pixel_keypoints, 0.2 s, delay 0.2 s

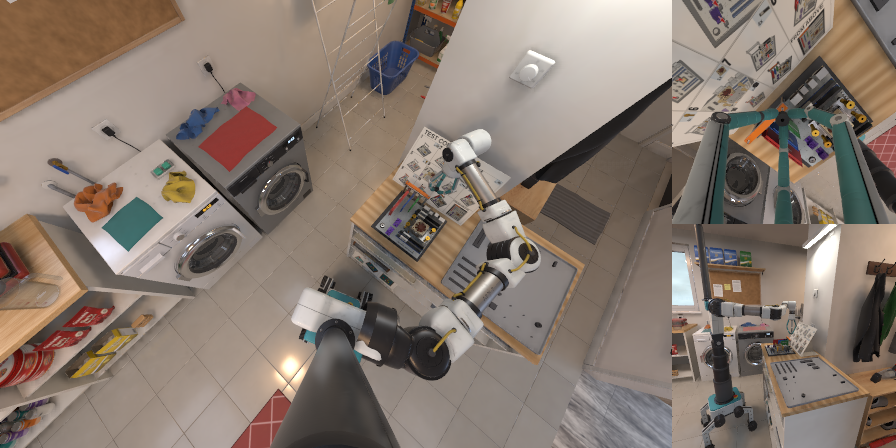R 452 -156 1004, 1 36 93, -45 83 -32, 15, tips 0 -16 199, 11 6 199, -12 6 199. Base. Camera 1063, 0 -36 -93

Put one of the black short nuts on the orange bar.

R608427522597445518596451522t500512496i484490493m516490493 B500500500
